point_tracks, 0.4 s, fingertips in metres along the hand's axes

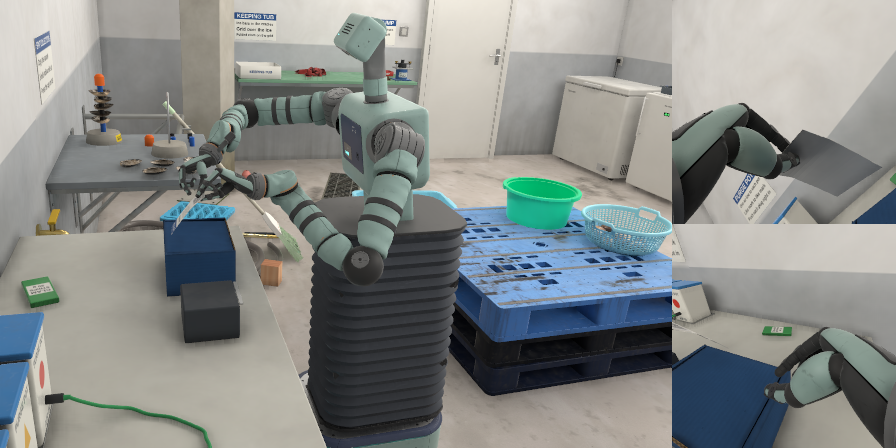R -363 -84 1546, 16 90 -39, -94 3 -33, 5, tips 13 27 105, 13 52 105, 5 37 63. L -308 -65 1384, -75 59 -30, 43 78 45, 0, tips 13 -35 103, 15 -43 105, 5 -38 53. Base. Camera 668, 6 -93 -36
0: (189.7, 150.0, 1.594)
1: (197.9, 190.1, 1.550)
2: (187.9, 190.2, 1.542)
3 thumb: (0.013, 0.027, 0.105)
4 index: (0.013, 0.052, 0.105)
5 middle: (0.005, 0.037, 0.063)
10: (242.3, 165.6, 1.420)
11: (202.7, 198.2, 1.388)
12: (198.1, 191.2, 1.379)
13 thumb: (0.013, -0.035, 0.103)
14 index: (0.015, -0.043, 0.105)
15 middle: (0.005, -0.038, 0.053)
base: (0.000, 0.000, 0.000)

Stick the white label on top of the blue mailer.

0: (189.6, 150.1, 1.594)
1: (197.8, 190.2, 1.551)
2: (187.9, 190.3, 1.543)
3 thumb: (0.012, 0.027, 0.105)
5 middle: (0.005, 0.037, 0.062)
10: (240.2, 174.7, 1.471)
11: (201.7, 206.2, 1.441)
12: (197.1, 199.4, 1.432)
13 thumb: (0.015, -0.044, 0.100)
14 index: (0.016, -0.033, 0.101)
15 middle: (0.005, -0.037, 0.054)
